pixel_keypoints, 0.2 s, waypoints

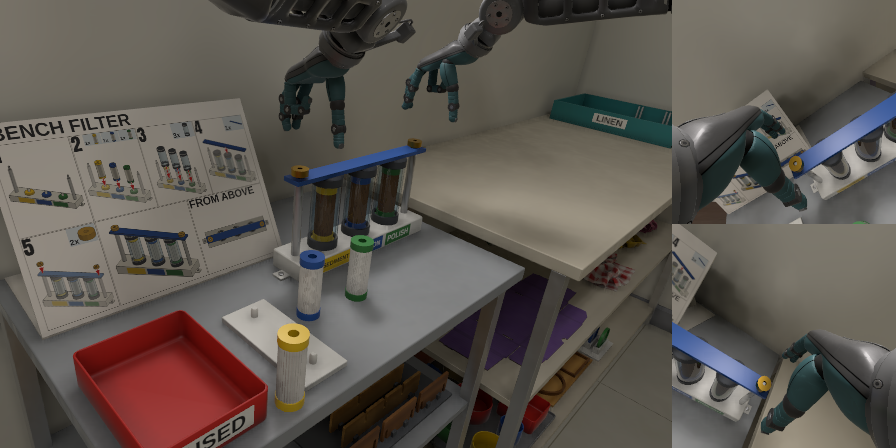R 186 -228 1008, -9 89 44, -69 -38 61, 96, tips 15 -8 124, 24 101 126, 6 104 125, -10 40 66. L -34 -146 803, -8 89 44, 69 37 -62, 96, tips 15 9 124, 24 -102 125, 6 -103 125, -10 -40 66. Base. Camera 487, 9 -90 -44

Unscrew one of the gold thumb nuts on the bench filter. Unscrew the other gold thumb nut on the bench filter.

R600236504602339510578323498t500523501i500485500m500479500r500500500 L479249506485377515465357497t500477501i500522501m500522500r500500500 B500500500
